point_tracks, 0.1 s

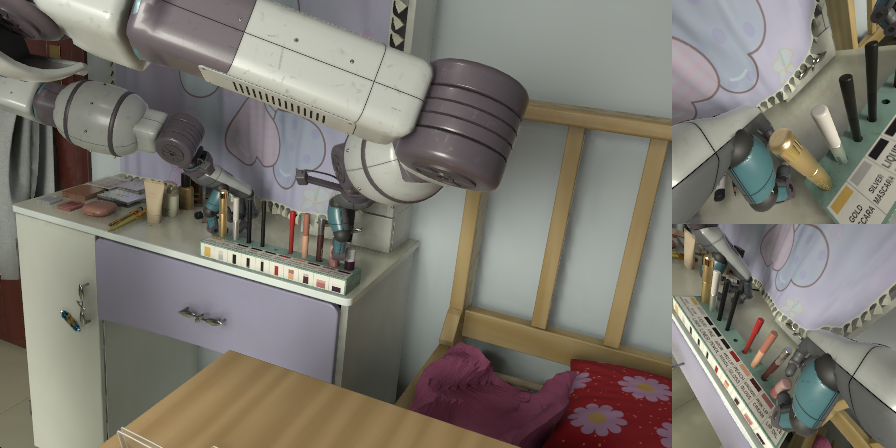R 4 57 1340, -9 93 36, 3 -36 93, 16, tips 24 33 133, 25 84 135, 8 54 93. L -236 22 1531, -7 94 32, -72 18 -67, 8, tips 24 -37 133, 26 -78 135, 9 -54 93. Base. Camera 551, 8 -94 -33
0: (343.0, 194.4, 1.297)
1: (336.9, 255.7, 1.323)
2: (337.3, 248.4, 1.357)
3: (0.024, 0.033, 0.133)
4: (0.025, 0.084, 0.135)
5: (0.008, 0.054, 0.093)
10: (231.0, 181.2, 1.492)
11: (224.6, 233.8, 1.521)
12: (234.9, 231.5, 1.540)
13: (0.024, -0.037, 0.133)
14: (0.026, -0.078, 0.135)
15: (0.009, -0.054, 0.093)
base: (0.000, 0.000, 0.000)

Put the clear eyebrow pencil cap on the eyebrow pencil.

4: (0.026, 0.085, 0.135)
5: (0.008, 0.054, 0.092)
10: (230.9, 183.8, 1.494)
11: (225.0, 236.2, 1.524)
12: (234.3, 234.1, 1.541)
13: (0.024, -0.038, 0.133)
14: (0.026, -0.077, 0.135)
15: (0.009, -0.054, 0.094)
